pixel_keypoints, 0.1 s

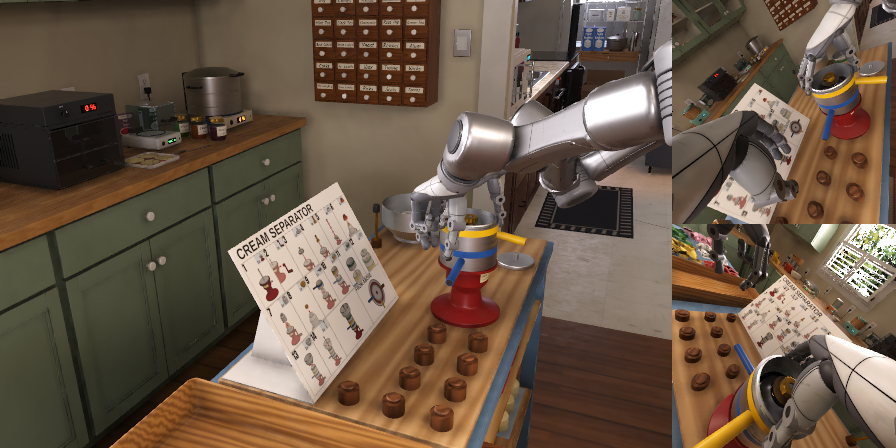R 284 -3 1265, -4 94 33, -99 1 -15, 104, tips 9 -9 133, 26 121 131, 6 122 133, -12 118 128. L 177 37 1045, 2 94 35, 42 31 -85, 39, tips 14 -23 134, 26 -79 136, 7 -79 135, -11 -43 71. Base. Camera 679, -2 -93 -35

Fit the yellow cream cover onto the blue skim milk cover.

R642412500663496500607498500t500500499i500501499m500501499r500501499 L605430500611539502594523498t500500500i500501499m500500500r500500500 B500500500
